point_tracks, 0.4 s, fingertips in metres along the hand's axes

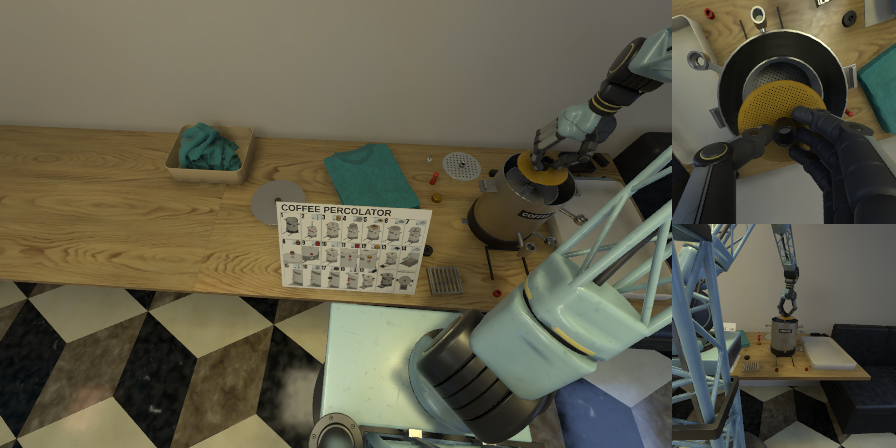R 598 -180 828, -5 49 87, -92 -37 16, 26, tips 0 -24 175, 30 19 177, 0 25 179, -30 19 177. Base. Camera 926, 0 -51 -86
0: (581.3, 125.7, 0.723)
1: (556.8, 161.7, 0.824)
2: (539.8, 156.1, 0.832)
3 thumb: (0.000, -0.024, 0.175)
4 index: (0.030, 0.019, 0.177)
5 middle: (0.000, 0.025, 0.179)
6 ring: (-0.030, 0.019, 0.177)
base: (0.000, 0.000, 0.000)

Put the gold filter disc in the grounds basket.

0: (576.4, 139.2, 0.727)
1: (549.4, 172.5, 0.829)
2: (538.0, 168.6, 0.834)
3 thumb: (0.000, -0.019, 0.174)
5 middle: (0.000, 0.015, 0.176)
